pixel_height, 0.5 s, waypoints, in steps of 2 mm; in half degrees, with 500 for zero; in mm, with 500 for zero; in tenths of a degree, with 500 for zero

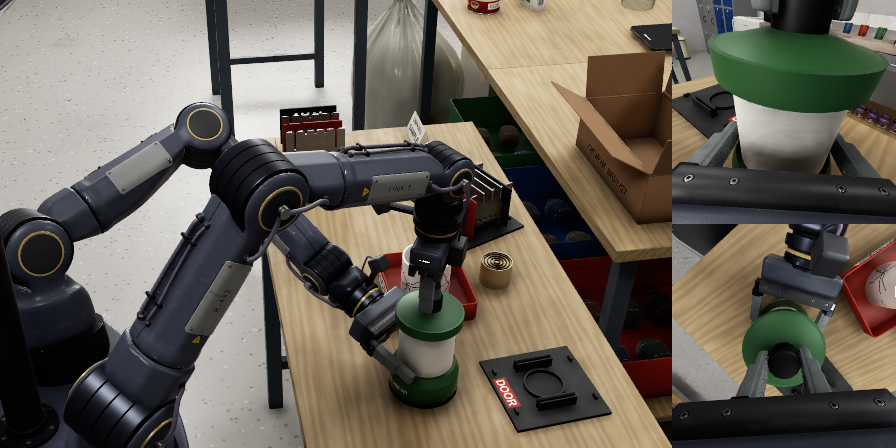R 150 893 1096, -1 100 1, 35 0 94, 34. L 154 1014 1093, 72 29 -63, -65 -1 -76, 100. Base. Camera 1920, 0 57 82, 100 -1 0

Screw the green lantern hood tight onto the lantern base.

R430295513499627499466 L427356453501501499492 B500500500
